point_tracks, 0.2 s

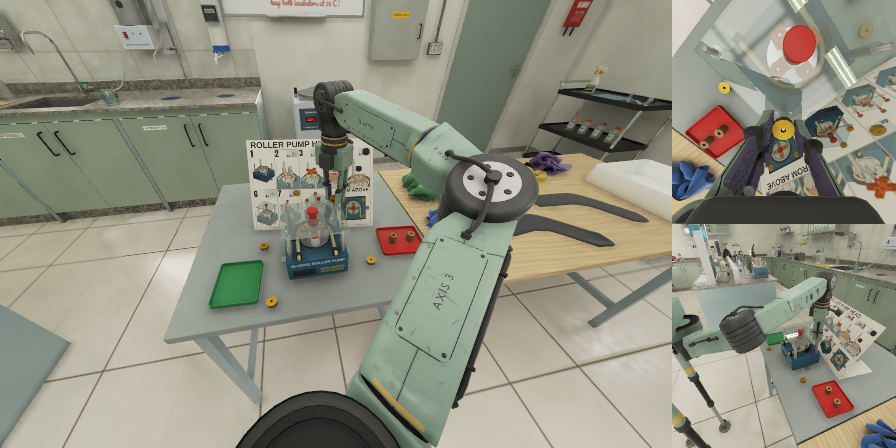R -5 -82 642, 0 76 65, -86 -33 39, 25. Base. Camera 1311, 0 -76 -65
0: (333.1, 154.0, 0.564)
1: (340.1, 196.5, 0.633)
2: (326.5, 192.1, 0.650)
base: (0.000, 0.000, 0.000)

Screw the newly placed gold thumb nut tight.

0: (333.1, 153.9, 0.564)
1: (336.8, 197.5, 0.629)
2: (330.4, 191.2, 0.654)
